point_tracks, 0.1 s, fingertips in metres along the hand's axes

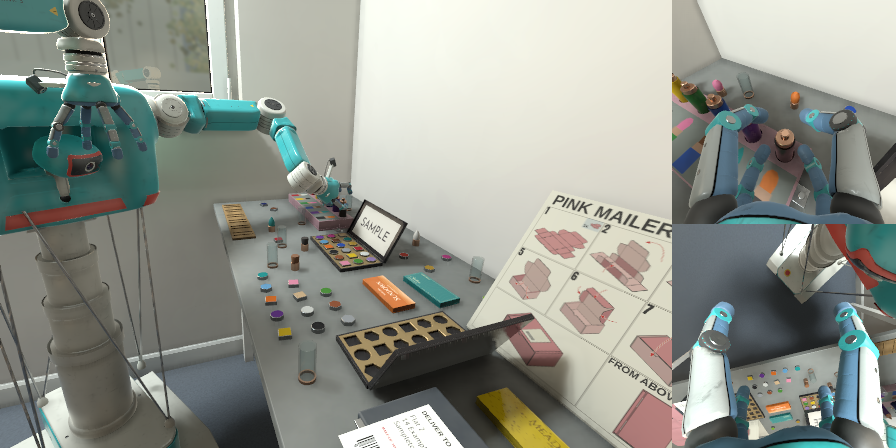R -433 -140 641, -4 94 33, 63 -23 74, 126, tips 0 -73 123, 72 0 123, 0 72 123, -72 0 123. L 21 -91 1177, 54 21 81, 77 -51 -38, 50, tips 0 32 123, 31 0 123, 0 -32 123, -32 0 123. Base. Camera 402, 4 -94 -33
0: (87.6, 77.0, 0.601)
1: (51.4, 150.4, 0.586)
2: (141.5, 144.8, 0.695)
3 thumb: (0.000, -0.073, 0.123)
4 index: (0.072, 0.000, 0.123)
5 middle: (0.000, 0.072, 0.123)
6 ring: (-0.072, 0.000, 0.123)
10: (320.7, 185.8, 1.079)
11: (349.2, 190.6, 1.164)
12: (333.2, 201.7, 1.190)
13 thumb: (0.000, 0.032, 0.123)
14 index: (0.031, 0.000, 0.123)
15 middle: (0.000, -0.032, 0.123)
16 ring: (-0.032, 0.000, 0.123)
base: (0.000, 0.000, 0.000)

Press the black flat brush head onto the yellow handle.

10: (318.7, 176.7, 1.049)
11: (346.6, 187.2, 1.135)
12: (329.1, 198.0, 1.156)
14 index: (0.032, 0.000, 0.123)
